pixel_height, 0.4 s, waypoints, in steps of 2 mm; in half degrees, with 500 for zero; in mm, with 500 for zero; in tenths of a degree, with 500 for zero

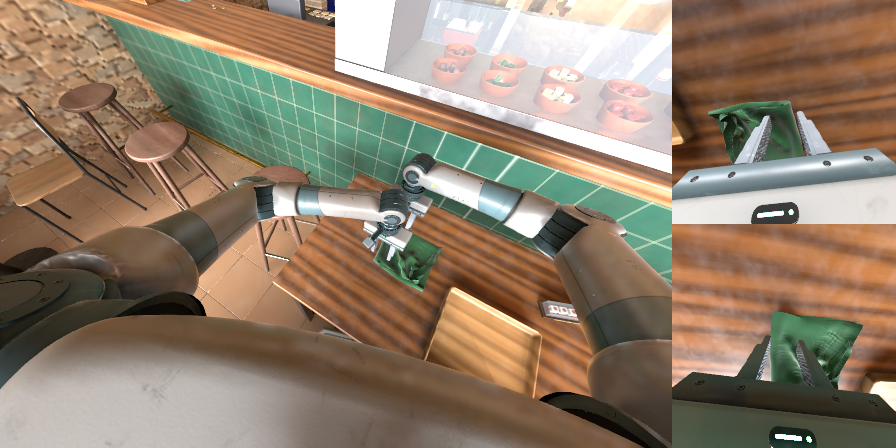R 227 695 427, 1 100 -8, 81 -5 -58, 48. L 156 695 325, 8 100 1, -81 6 58, 48. Base. Camera 1542, 0 85 53, 100 0 0

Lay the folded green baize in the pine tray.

R391232395500500500500 L379259395 B500500500
